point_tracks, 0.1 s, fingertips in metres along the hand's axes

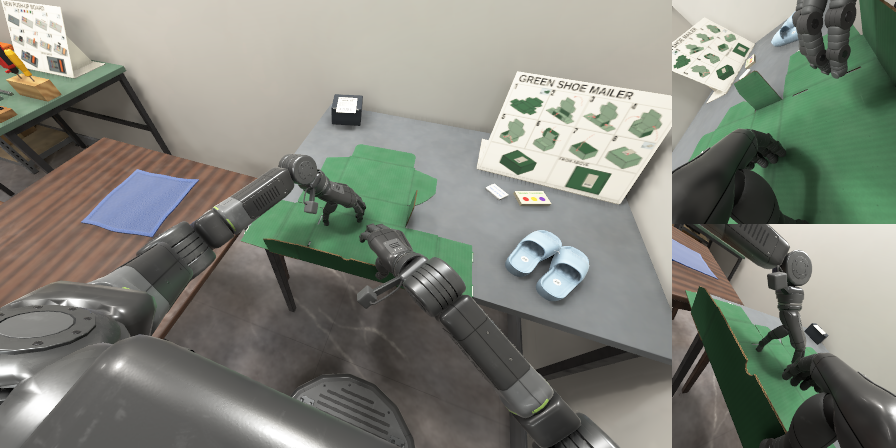R 86 79 631, -9 36 93, -32 -89 32, 77, tips 15 5 125, 21 96 125, 4 96 125, -12 97 122, -28 98 106. L 20 -12 782, 2 61 79, -99 14 -8, 80, tips 16 0 124, 21 -95 125, 4 -94 125, -12 -95 122, -27 -96 107. Base. Head 20 51. Camera 625, -1 -62 -79
0: (385.4, 241.4, 0.520)
1: (379.4, 276.3, 0.616)
2: (364.4, 237.9, 0.646)
3 thumb: (0.015, 0.005, 0.125)
4 index: (0.021, 0.096, 0.125)
5 middle: (0.004, 0.096, 0.125)
6 ring: (-0.012, 0.097, 0.122)
7 little: (-0.028, 0.098, 0.106)
10: (341.8, 189.6, 0.687)
11: (324.8, 221.1, 0.778)
12: (358.6, 216.4, 0.786)
13 thumb: (0.016, 0.000, 0.124)
14 index: (0.021, -0.095, 0.125)
15 middle: (0.004, -0.094, 0.125)
16 ring: (-0.012, -0.095, 0.122)
17 little: (-0.027, -0.096, 0.107)
base: (0.000, 0.000, 0.000)
head: (0.358, 0.888)

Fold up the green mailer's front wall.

0: (385.3, 241.2, 0.521)
1: (379.7, 277.1, 0.616)
2: (364.0, 237.1, 0.648)
3 thumb: (0.015, 0.000, 0.125)
4 index: (0.021, 0.097, 0.125)
5 middle: (0.004, 0.097, 0.125)
7 little: (-0.028, 0.097, 0.105)
10: (341.8, 195.0, 0.700)
11: (323.2, 225.6, 0.789)
12: (358.6, 221.3, 0.799)
13 thumb: (0.011, -0.001, 0.125)
14 index: (0.021, -0.094, 0.125)
15 middle: (0.003, -0.108, 0.126)
17 little: (-0.028, -0.096, 0.107)
head: (0.360, 0.886)
